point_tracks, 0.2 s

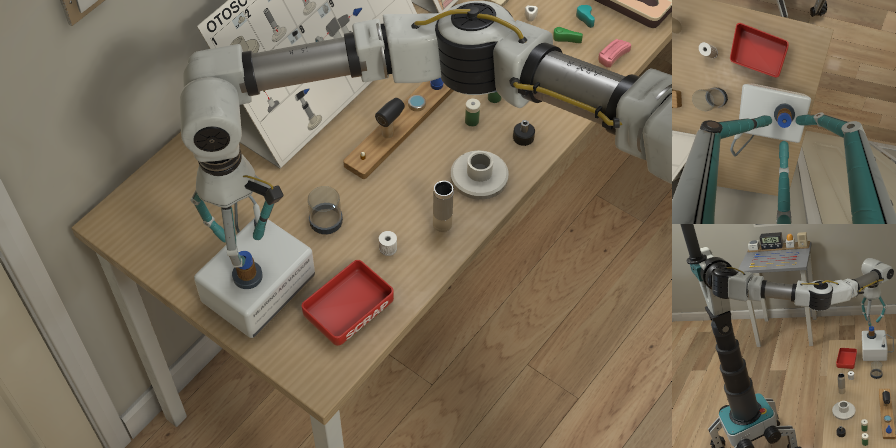R -144 29 1693, 6 57 82, -85 46 -25, 42, tips 0 -28 199, 24 14 199, -24 14 199. Base. Camera 2350, -6 -57 -82
0: (228.2, 195.0, 1.595)
1: (257.4, 232.5, 1.701)
2: (221.5, 251.5, 1.685)
3: (0.000, -0.028, 0.199)
4: (0.024, 0.014, 0.199)
5: (-0.024, 0.014, 0.199)
base: (0.000, 0.000, 0.000)

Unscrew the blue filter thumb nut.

0: (228.1, 199.1, 1.600)
1: (257.9, 237.5, 1.705)
2: (220.1, 253.7, 1.692)
